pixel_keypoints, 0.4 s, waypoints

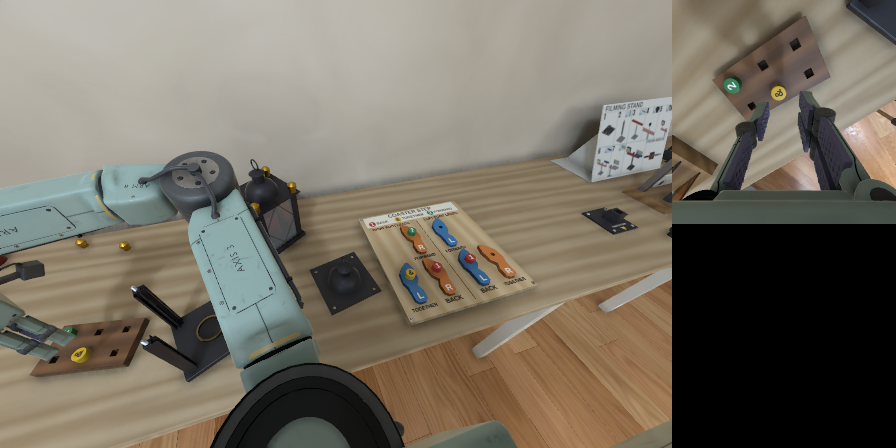R -531 210 422, 1 71 70, 91 28 -30, 34. Base. Camera 570, 0 -71 -71

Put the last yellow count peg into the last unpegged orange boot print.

R183655645232680615247698621
